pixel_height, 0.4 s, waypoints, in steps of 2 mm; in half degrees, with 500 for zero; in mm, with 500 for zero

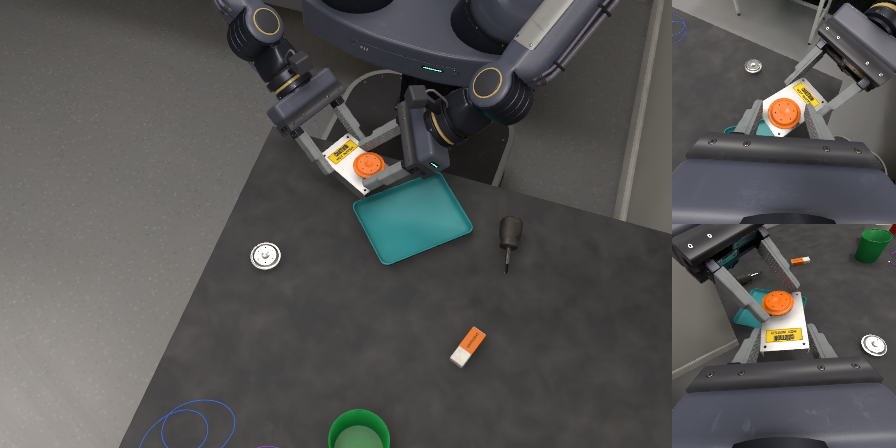R -4 936 661, 58 53 -61, -72 0 -69, 64. L 37 915 628, -77 64 -5, -7 0 100, 60. Camera 1832, -1 87 50, 100 2 0

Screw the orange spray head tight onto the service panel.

R342152448500500500490 L368161459502496471500
